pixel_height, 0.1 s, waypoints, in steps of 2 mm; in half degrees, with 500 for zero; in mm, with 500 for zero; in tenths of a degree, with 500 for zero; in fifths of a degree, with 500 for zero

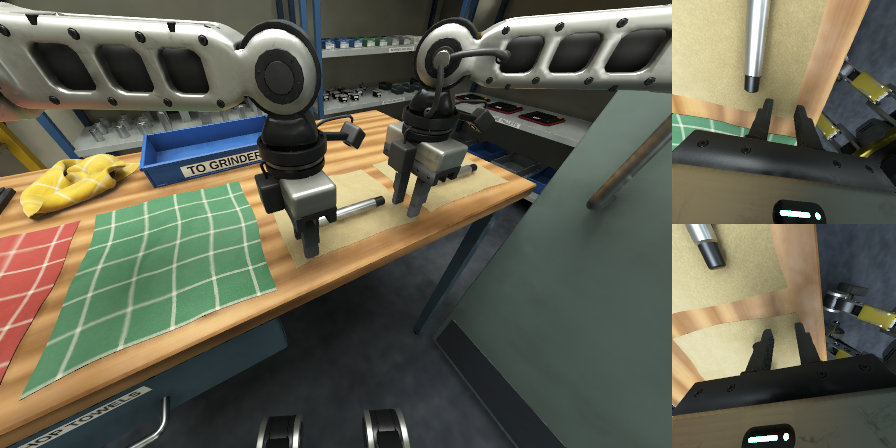R 123 241 312, 0 100 0, 45 0 -89, 31. L -44 242 225, 0 100 0, 45 0 -89, 31. Base. Head -3 43. Camera 1120, 0 68 73, 100 0 0

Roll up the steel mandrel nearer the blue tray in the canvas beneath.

R404204438500501500500 L305240437500500500500 B500500500 E501500
